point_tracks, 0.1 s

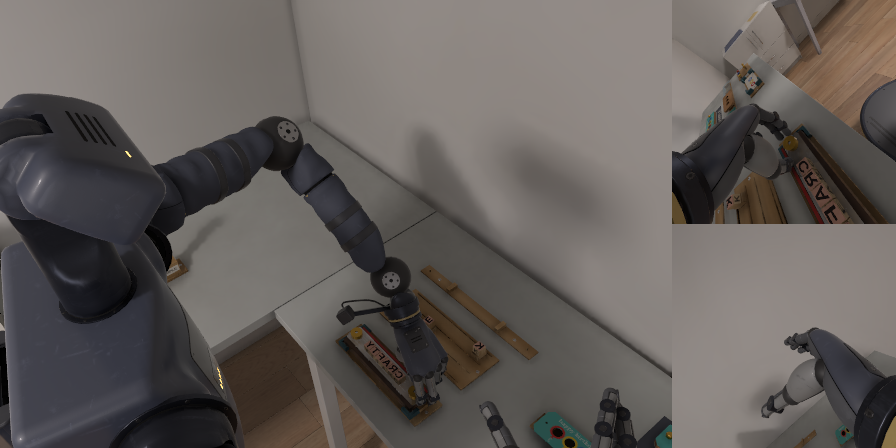R 213 183 618, 8 -70 71, 95 -16 -28, 96, tips 15 -12 123, 21 106 124, 4 106 125, -13 107 122, -28 104 102. L 151 305 1154, 14 76 64, -39 -55 74, 32, tips 8 -23 124, 24 -70 125, 6 -71 125, -10 -41 62, -22 -39 56. Camera 1878, -12 -73 -67
0: (570.6, 534.5, 0.534)
1: (489.4, 411.7, 0.635)
2: (610.8, 402.2, 0.602)
3: (0.015, -0.012, 0.123)
4: (0.021, 0.106, 0.124)
5: (0.004, 0.106, 0.125)
6: (-0.013, 0.107, 0.122)
7: (-0.028, 0.104, 0.102)
10: (412.6, 346.6, 1.077)
11: (409.5, 376.8, 1.173)
12: (423.2, 397.9, 1.135)
13: (0.008, -0.023, 0.124)
14: (0.024, -0.070, 0.125)
15: (0.006, -0.071, 0.125)
16: (-0.010, -0.041, 0.062)
17: (-0.022, -0.039, 0.056)

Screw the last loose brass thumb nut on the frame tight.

0: (570.1, 535.6, 0.533)
1: (488.9, 412.5, 0.634)
2: (610.5, 403.0, 0.602)
10: (410.0, 348.2, 1.074)
11: (404.1, 381.6, 1.166)
12: (425.2, 396.7, 1.135)
13: (0.017, -0.024, 0.125)
14: (0.023, -0.070, 0.125)
15: (0.006, -0.070, 0.125)
16: (-0.010, -0.041, 0.064)
17: (-0.022, -0.039, 0.058)
